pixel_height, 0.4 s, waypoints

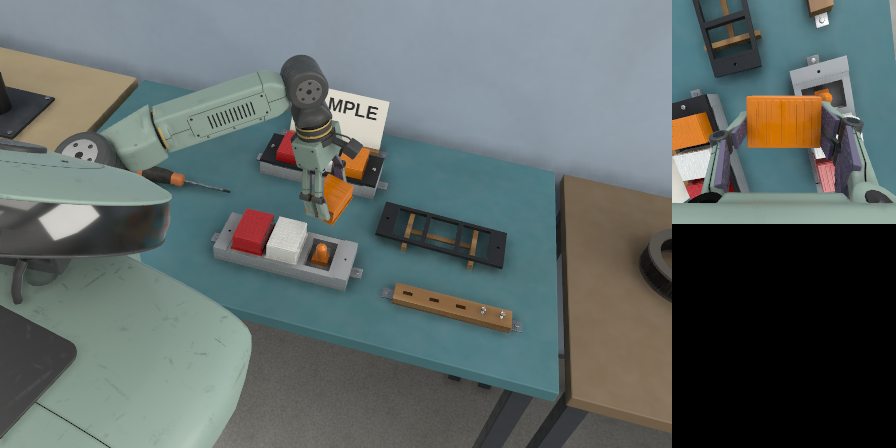R 62 775 860, 26 97 -3, -47 10 -88, 79. Base. Camera 894, 7 70 71, 100 -10 0

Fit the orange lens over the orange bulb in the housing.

R322222111485473493496 B500500500
